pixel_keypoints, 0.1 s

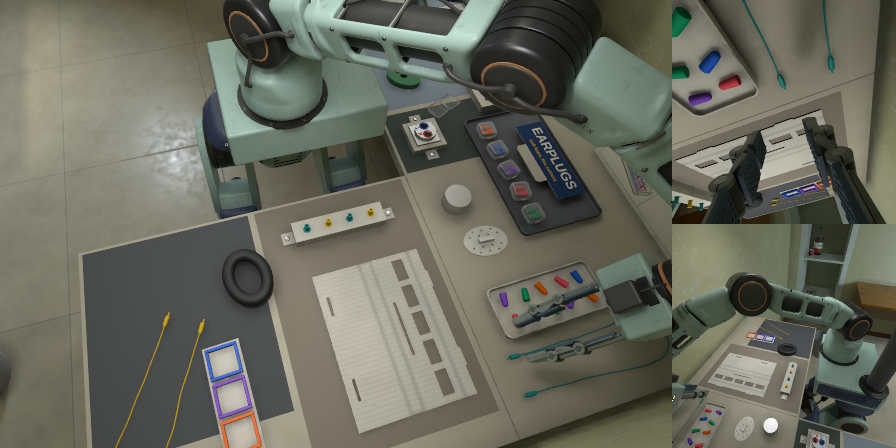R 296 166 684, -61 47 64, 18 86 -47, 42. Base. Camera 1561, 3 -47 -88

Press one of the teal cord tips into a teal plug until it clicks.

R772631536686647526704705530 B500500500
